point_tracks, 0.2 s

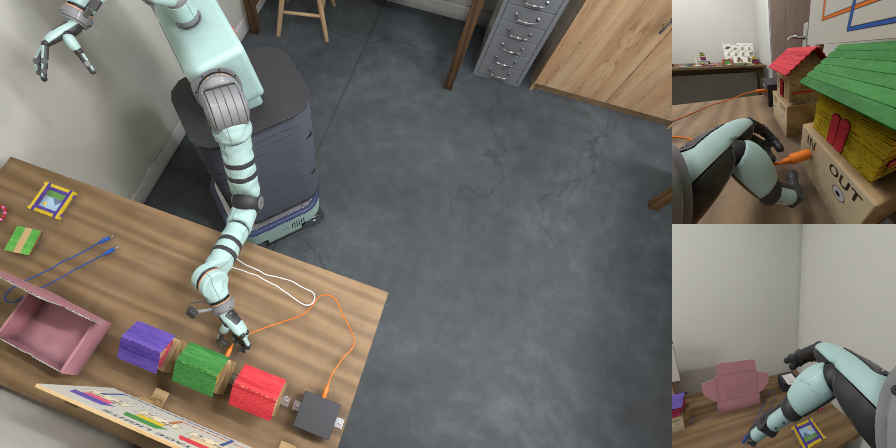R -616 -347 974, 17 94 29, -87 28 -40, 81, tips 13 -10 103, 18 89 104, 3 90 105. L -279 336 1136, -24 88 41, -94 -32 13, 18, tips 14 -18 91, 14 -60 91, 6 -37 61. Base. Camera 1210, 0 -38 -92
0: (48.2, 15.3, 0.940)
1: (91.2, 69.0, 0.994)
2: (41.9, 74.9, 0.954)
3: (0.013, -0.010, 0.103)
4: (0.018, 0.089, 0.104)
5: (0.003, 0.090, 0.105)
10: (237.8, 312.6, 1.087)
11: (224.6, 345.7, 1.138)
12: (237.4, 350.7, 1.134)
13: (0.014, -0.018, 0.091)
14: (0.014, -0.060, 0.091)
15: (0.006, -0.037, 0.061)
base: (0.000, 0.000, 0.000)

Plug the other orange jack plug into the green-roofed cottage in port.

0: (48.2, 15.3, 0.940)
1: (91.2, 69.0, 0.995)
2: (41.9, 74.9, 0.954)
10: (237.8, 312.7, 1.088)
11: (224.9, 345.8, 1.139)
12: (237.2, 350.7, 1.134)
13: (0.014, -0.019, 0.091)
14: (0.014, -0.061, 0.091)
15: (0.005, -0.037, 0.064)
